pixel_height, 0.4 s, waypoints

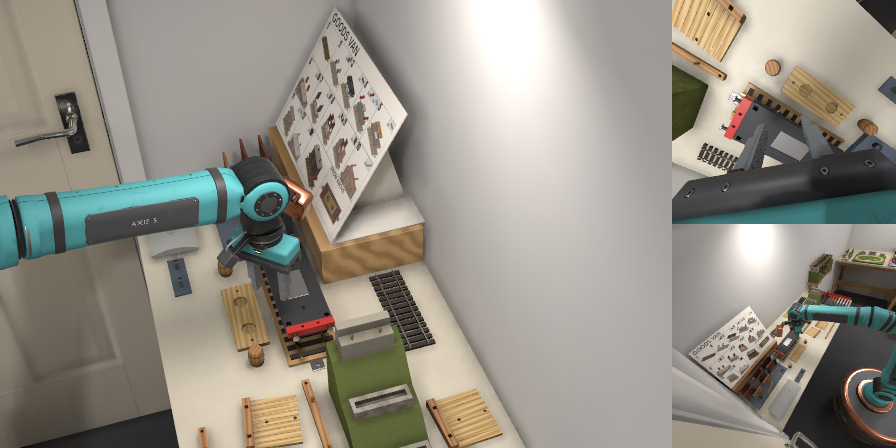R -159 1121 1111, 0 100 0, -89 0 47, 46. Base. Camera 1243, -3 66 75, 100 4 0

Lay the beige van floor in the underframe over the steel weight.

R240283092500422501523 B500500500
